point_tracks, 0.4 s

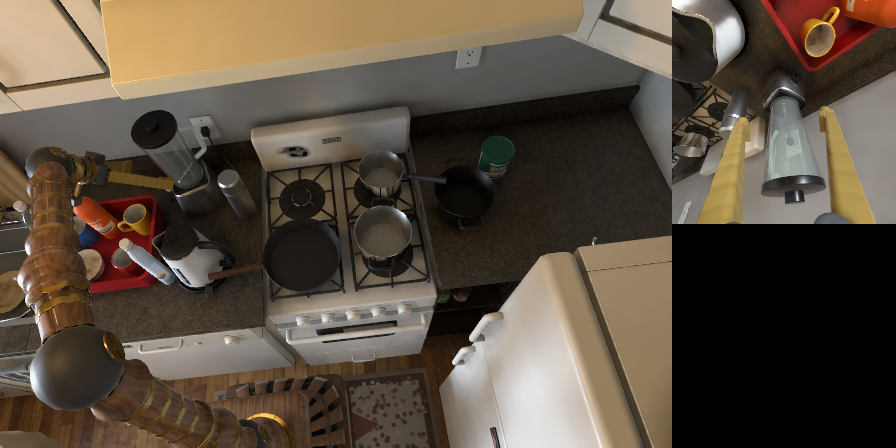R -560 -144 1340, 31 -4 95, -90 -34 28, 140. Camera 1356, -11 -45 -89
0: (116.0, 172.1, 1.226)
1: (168.4, 183.1, 1.318)
2: (126.4, 166.5, 1.363)

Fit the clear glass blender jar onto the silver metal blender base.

done
